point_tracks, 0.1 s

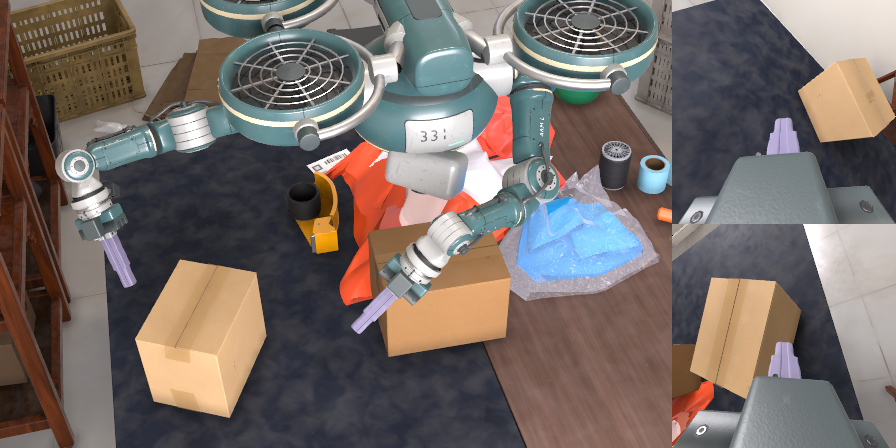R -381 102 1860, 36 90 25, -89 25 39, 0. L 42 174 1752, -64 69 34, -72 -70 7, 0. Camera 1539, -6 -73 -68
0: (99.5, 219.6, 1.830)
1: (131.4, 277.3, 1.856)
2: (122.6, 279.7, 1.864)
10: (405.3, 276.9, 1.711)
11: (355.0, 319.7, 1.752)
12: (363.3, 327.8, 1.751)

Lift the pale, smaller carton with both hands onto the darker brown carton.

0: (100.4, 223.7, 1.837)
1: (132.2, 281.2, 1.863)
2: (123.4, 283.6, 1.871)
10: (405.4, 280.9, 1.718)
11: (355.3, 323.5, 1.759)
12: (363.6, 331.6, 1.758)
